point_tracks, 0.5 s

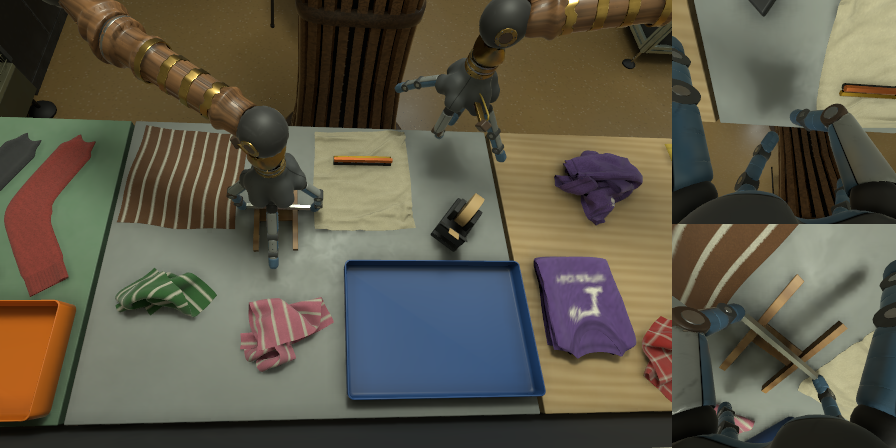R -136 -43 841, -6 37 93, 100 2 6, 147, tips 0 -83 179, 145 0 158, 0 84 179, -145 0 158. L 267 -237 866, -7 37 93, -64 69 -32, 32, tips 0 26 179, 146 0 157, 0 -26 179, -146 0 157. Base. Camera 800, 7 -37 -93
0: (272.3, 179.8, 0.730)
1: (241.2, 203.6, 0.836)
2: (313.0, 205.5, 0.846)
3: (0.000, -0.083, 0.179)
4: (0.145, 0.000, 0.158)
5: (0.000, 0.084, 0.179)
6: (-0.145, 0.000, 0.158)
10: (465.3, 89.5, 0.755)
11: (439.5, 131.5, 0.858)
12: (451.0, 118.6, 0.874)
13: (0.000, 0.026, 0.179)
14: (0.146, 0.000, 0.157)
15: (0.000, -0.026, 0.179)
16: (-0.146, 0.000, 0.157)
base: (0.000, 0.000, 0.000)

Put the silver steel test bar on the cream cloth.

0: (272.3, 179.8, 0.730)
1: (245.1, 203.7, 0.836)
2: (309.3, 205.4, 0.845)
3: (0.000, -0.071, 0.179)
4: (0.134, 0.000, 0.167)
5: (0.000, 0.063, 0.179)
6: (-0.134, 0.000, 0.167)
10: (465.3, 89.5, 0.755)
11: (439.4, 131.5, 0.858)
12: (451.0, 118.6, 0.874)
15: (0.000, -0.025, 0.179)
